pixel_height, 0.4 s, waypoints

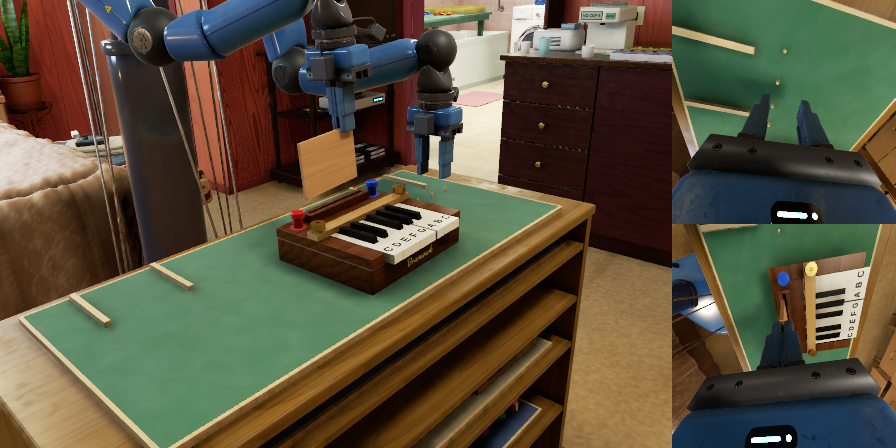R 3 217 957, 6 100 0, 77 -5 -64, 4. L 174 346 1095, 0 100 -1, 75 0 -67, 40. Base. Camera 423, -2 38 92, 100 5 0

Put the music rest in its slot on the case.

R351135184499504506496 L433168077500500500500 B500500500
